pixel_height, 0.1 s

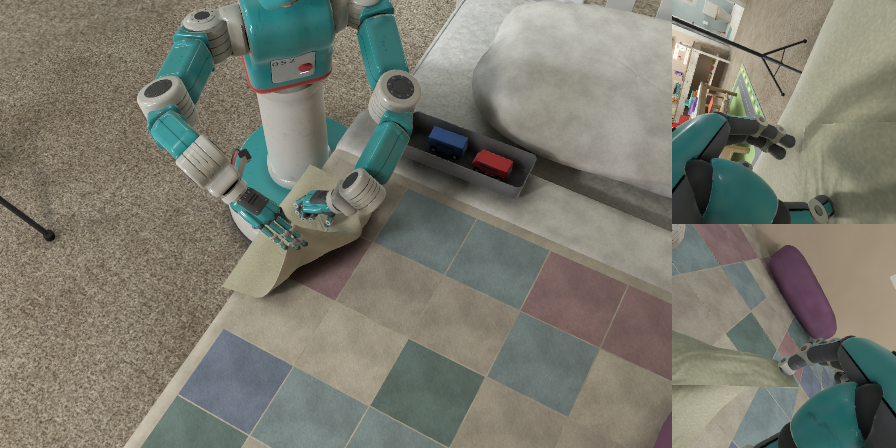R -147 1116 693, 17 97 -16, 86 -23 -46, 63, tips 10 -8 81, 14 47 82, 2 92 75, -11 88 71, -23 78 61. L -97 1294 829, -17 98 -10, 86 10 -50, 37, tips 13 -9 82, 16 -56 83, 4 -56 83, -7 -26 43, -14 -26 39. Camera 1308, -4 85 53, 100 5 0

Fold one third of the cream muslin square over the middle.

R269238178488503514500t500500500i500500500m500500500r500500500l500500500 L315219010500500501509t497510500i500499500m500499500r500500500l501500499
